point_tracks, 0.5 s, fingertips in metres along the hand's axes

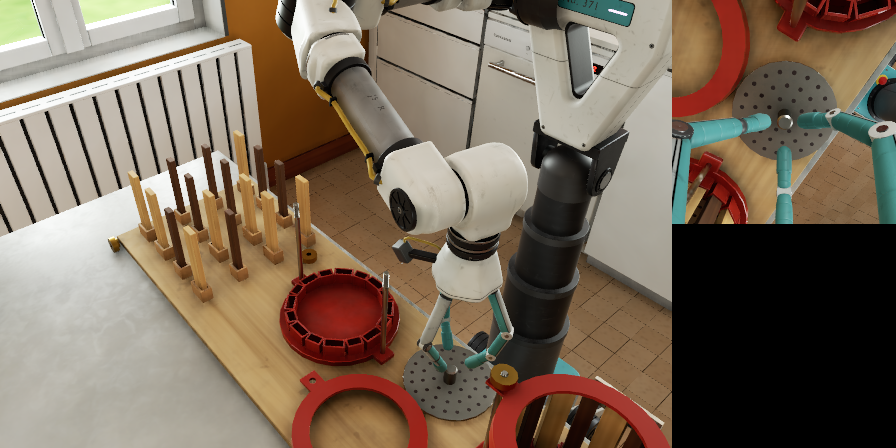R 162 183 833, 2 78 63, 78 -41 48, 31, tips 0 -22 199, 19 11 199, -19 11 199. Base. Camera 1635, -2 -78 -62
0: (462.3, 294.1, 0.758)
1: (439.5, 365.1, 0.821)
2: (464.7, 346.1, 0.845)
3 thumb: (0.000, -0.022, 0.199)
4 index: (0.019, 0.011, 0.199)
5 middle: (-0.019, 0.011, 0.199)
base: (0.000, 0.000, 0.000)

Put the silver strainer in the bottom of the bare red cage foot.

0: (462.1, 298.2, 0.763)
1: (438.9, 369.0, 0.825)
2: (465.0, 349.3, 0.851)
3 thumb: (0.000, -0.024, 0.200)
4 index: (0.020, 0.011, 0.199)
5 middle: (-0.020, 0.011, 0.199)
